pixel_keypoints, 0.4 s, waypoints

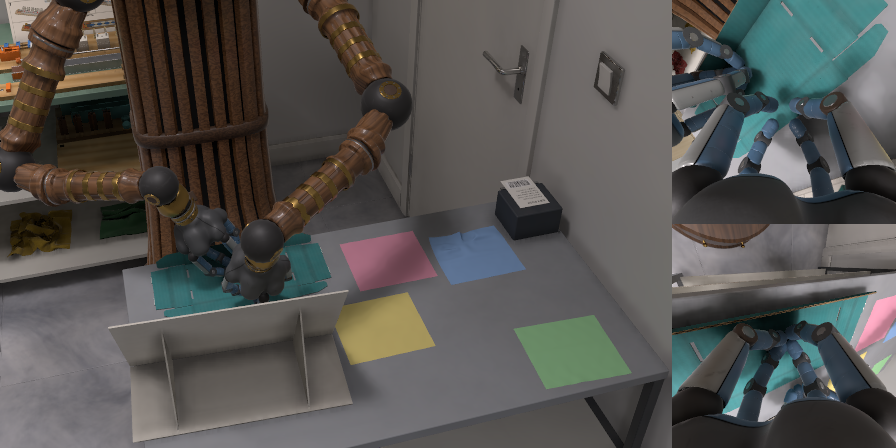R -237 92 1934, 46 61 64, 78 6 -62, 5, tips 0 -7 173, 16 0 179, 1 17 179, -11 4 175. L -175 139 1836, -13 38 92, 96 -17 21, 30, tips 0 25 179, 25 0 179, 0 -25 179, -25 0 179. Base. Camera 1296, -1 -78 -62

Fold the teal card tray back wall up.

R369521505390566509406570501t500472513i500499500m500499499r483489510 L422568499429592499410598500i501500500m500500500r499500500 B500500500
